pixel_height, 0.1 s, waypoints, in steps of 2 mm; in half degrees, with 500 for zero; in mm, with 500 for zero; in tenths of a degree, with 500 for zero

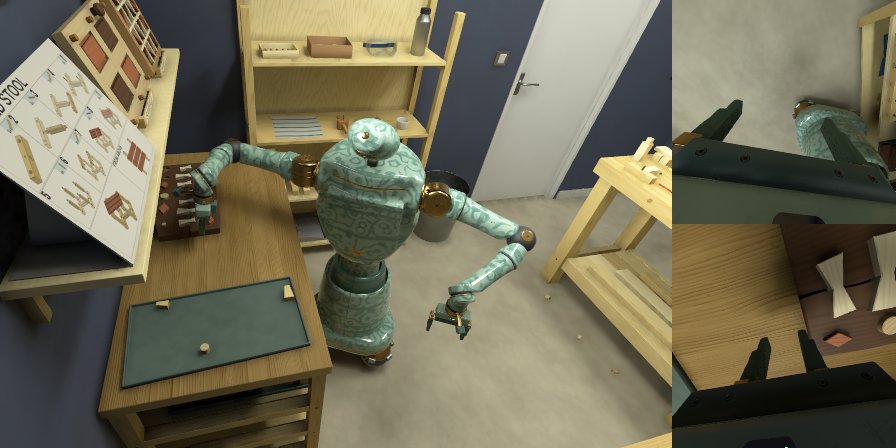R -406 931 1048, -17 99 -3, -23 -1 97, 39. L 487 1167 822, 0 100 0, -97 0 26, 110. Base. Camera 1869, 5 64 76, 100 -8 0

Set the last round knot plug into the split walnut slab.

R201236469500499500500 L444331351 B501500500
